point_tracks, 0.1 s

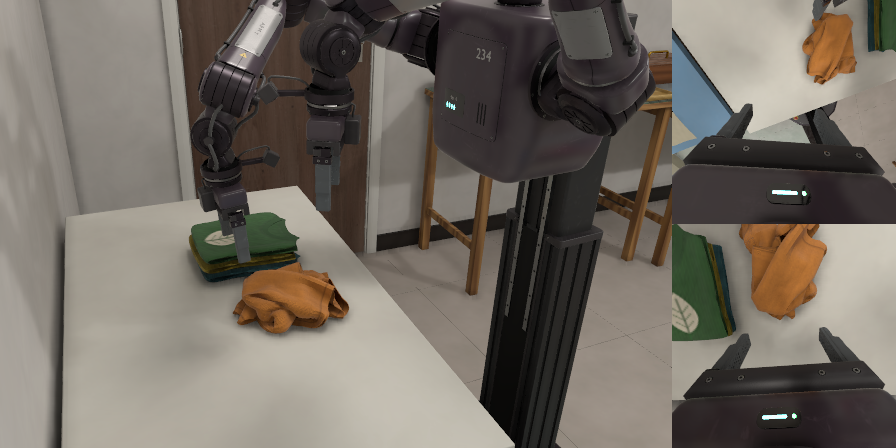R -181 31 1102, 8 88 48, 40 41 -82, 100. L -12 -52 923, -2 90 44, 13 -44 89, 89. Base. Camera 685, 1 -90 -44
0: (222.8, 179.7, 1.045)
1: (225.4, 226.7, 1.151)
2: (243.4, 255.6, 1.053)
10: (328.2, 110.1, 0.870)
11: (332.2, 174.7, 0.971)
12: (321.7, 203.0, 0.875)
base: (0.000, 0.000, 0.000)

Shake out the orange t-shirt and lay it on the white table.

0: (222.9, 183.3, 1.048)
1: (225.5, 229.8, 1.154)
2: (243.3, 259.0, 1.056)
10: (334.6, 118.2, 0.894)
11: (342.8, 181.0, 0.994)
12: (323.2, 207.7, 0.901)
